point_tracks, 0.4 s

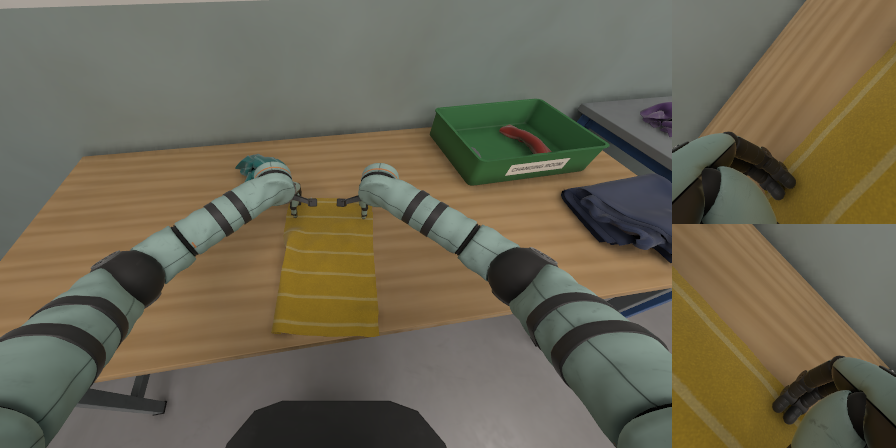R 78 -43 720, 0 63 77, 2 -77 63, 35, tips 13 15 105, 18 63 105, 3 63 105. L -113 -45 721, 0 63 77, -3 77 -63, 34, tips 12 -16 104, 18 -63 106, 3 -63 105. Base. Head 0 42. Camera 543, 0 -63 -77
0: (366.4, 175.0, 0.627)
1: (362.8, 215.2, 0.702)
2: (361.9, 201.1, 0.737)
3: (0.013, 0.015, 0.105)
4: (0.018, 0.063, 0.105)
5: (0.003, 0.063, 0.105)
10: (289.6, 174.0, 0.629)
11: (294.1, 214.2, 0.704)
12: (296.5, 200.2, 0.739)
13: (0.012, -0.016, 0.104)
14: (0.018, -0.063, 0.106)
15: (0.003, -0.063, 0.105)
base: (0.000, 0.000, 0.000)
head: (0.001, 0.735)

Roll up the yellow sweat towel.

0: (366.1, 176.3, 0.630)
1: (362.5, 216.2, 0.706)
2: (361.7, 202.2, 0.740)
3: (0.013, 0.017, 0.105)
5: (0.003, 0.062, 0.105)
10: (289.7, 175.1, 0.631)
11: (294.2, 215.1, 0.707)
12: (296.6, 200.9, 0.741)
13: (0.013, -0.016, 0.104)
14: (0.018, -0.063, 0.105)
head: (0.000, 0.734)
